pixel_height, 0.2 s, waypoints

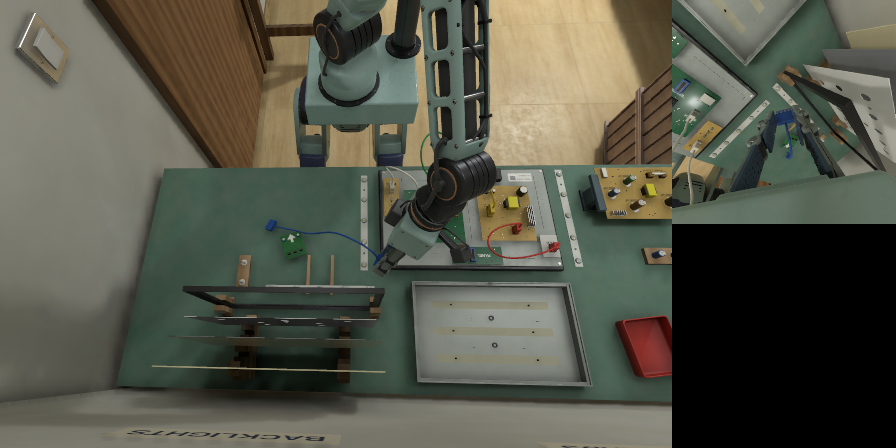R 61 694 189, -29 94 -14, -44 -27 -86, 29. Base. Camera 880, -5 93 36, 100 5 0

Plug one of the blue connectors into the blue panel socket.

R410261178508492506491 B500500500
